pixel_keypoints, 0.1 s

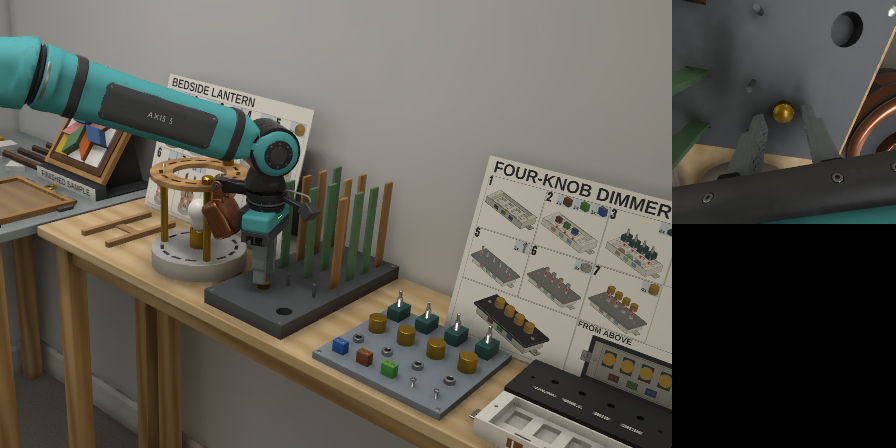R -125 83 1317, -7 93 36, -26 33 -91, 36. Camera 619, 7 -93 -36

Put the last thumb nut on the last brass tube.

R430484504
